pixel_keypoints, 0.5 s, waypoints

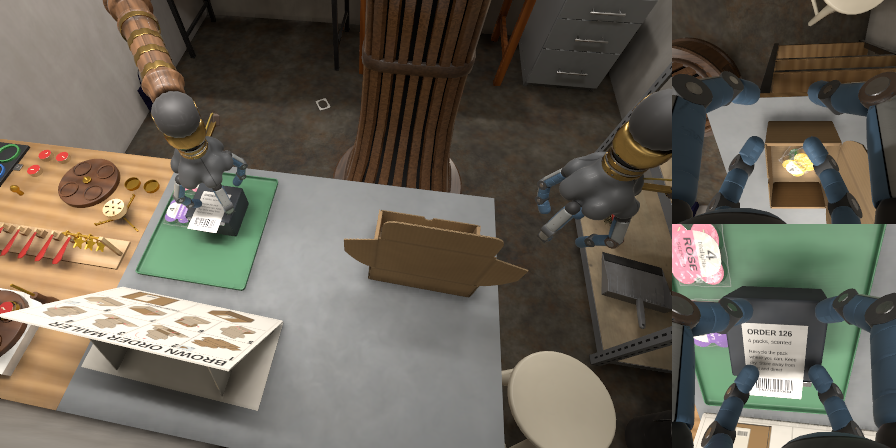R -299 -82 930, -3 41 91, 57 75 -32, 88, tips 0 -54 179, 54 0 179, 0 54 179, -54 0 179. L 462 -1 749, 4 50 87, 54 72 -44, 71, tips 0 45 179, 45 0 179, 0 -45 179, -45 -1 179. Base. Camera 862, -4 -50 -86

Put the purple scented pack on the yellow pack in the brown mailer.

R302393536312408531332456535t500500500i501500500m500500500r500500500 L759447500745524498706473502t500500500i500500500m500499501r501500499 B500500500
